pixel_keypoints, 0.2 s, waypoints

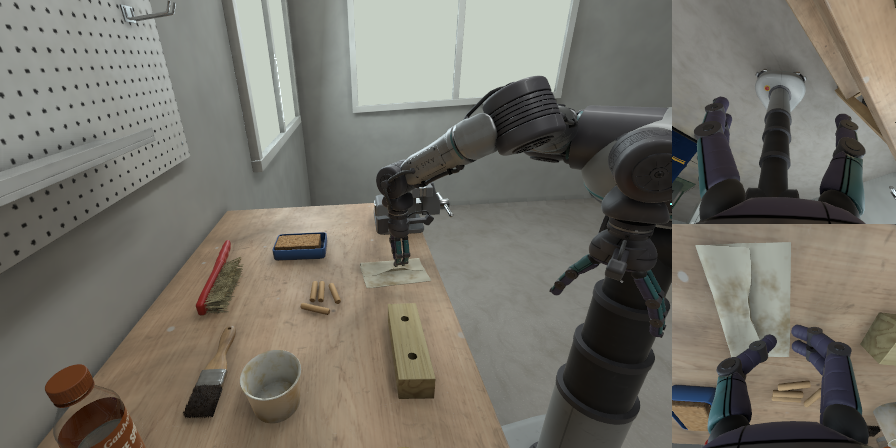R 127 71 706, 7 90 44, 16 42 -89, 12, tips 0 -12 96, 8 12 96, -8 11 96. L 317 96 407, 8 90 43, -68 -27 68, 83, tips 0 50 96, 8 -49 97, -8 -49 97. Camera 1321, -7 -90 -43

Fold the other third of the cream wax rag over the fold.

R561469501558542505563557497t500499500i500500500m500501500 L795481500
